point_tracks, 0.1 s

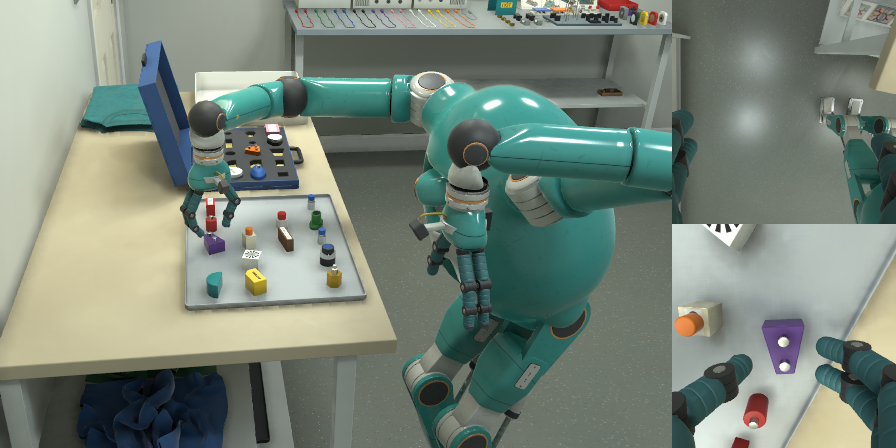R -262 0 1618, -3 88 47, -83 24 -51, 47, tips 0 -32 146, 12 32 147, -12 31 147. L 176 101 1147, -5 89 46, -31 -45 84, 126, tips 0 75 145, 12 -74 147, -12 -74 147. Base. Camera 827, 4 -88 -46
0: (208.4, 171.0, 1.562)
1: (225.3, 219.4, 1.635)
2: (196.4, 226.9, 1.601)
3: (0.000, -0.032, 0.146)
4: (0.012, 0.032, 0.147)
5: (-0.012, 0.031, 0.147)
10: (462.6, 219.2, 1.091)
11: (432.5, 266.1, 1.208)
12: (475.3, 317.7, 1.086)
13: (0.000, 0.075, 0.145)
14: (0.012, -0.074, 0.147)
15: (-0.012, -0.074, 0.147)
base: (0.000, 0.000, 0.000)

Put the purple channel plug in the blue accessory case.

0: (208.9, 179.8, 1.573)
1: (225.6, 227.8, 1.645)
2: (196.7, 235.3, 1.610)
3: (0.000, -0.033, 0.146)
5: (-0.012, 0.032, 0.147)
10: (462.4, 219.3, 1.091)
11: (432.3, 266.2, 1.208)
12: (475.1, 317.8, 1.086)
